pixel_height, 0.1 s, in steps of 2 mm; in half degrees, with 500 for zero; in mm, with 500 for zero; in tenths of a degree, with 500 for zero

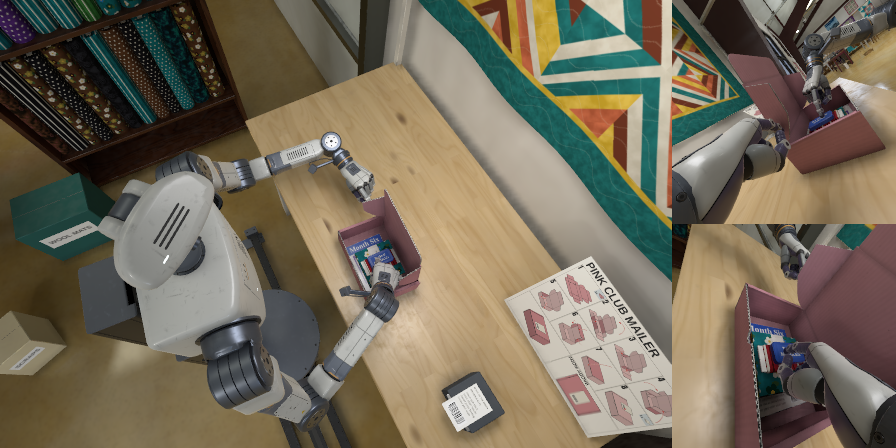R 107 1170 316, 1 100 5, 22 -6 97, 0, tips 32 78 94, 29 114 120, 5 40 64, -10 38 59, -22 37 55. L 74 1134 579, 37 81 -46, -51 59 63, 0, tips 32 -78 94, 25 -107 122, 6 -41 64, -10 -38 59, -22 -37 55. Base. Camera 2021, -2 92 40, 100 2 0

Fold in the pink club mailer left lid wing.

R376281420494500501500t501500500i499489504m500500500r500500500l500500501 L366209444495484495501t500500501i504496499m500500500r500500500l500500500 B500500500
